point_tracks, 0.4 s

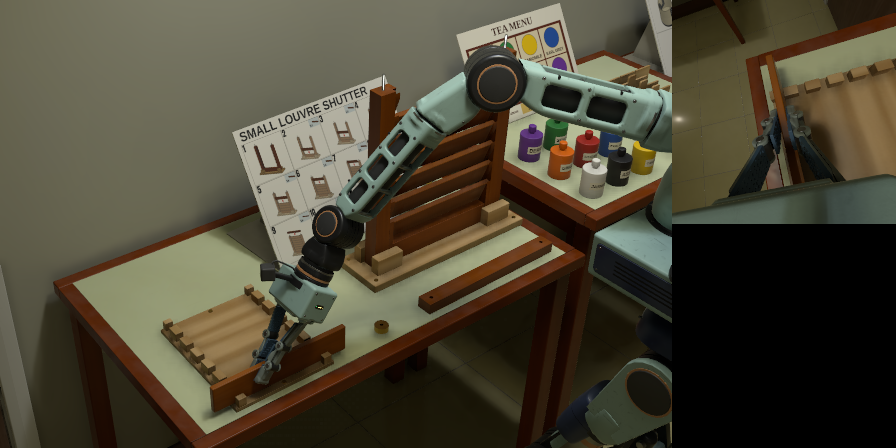R -127 249 1659, -47 87 16, -60 -44 66, 10. Base. Camera 1169, 1 -84 -55
0: (293.0, 308.5, 1.640)
1: (265.5, 373.3, 1.649)
2: (255.8, 363.7, 1.669)
base: (0.000, 0.000, 0.000)

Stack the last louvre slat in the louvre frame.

0: (301.5, 275.6, 1.622)
1: (272.4, 339.9, 1.634)
2: (265.7, 333.6, 1.648)
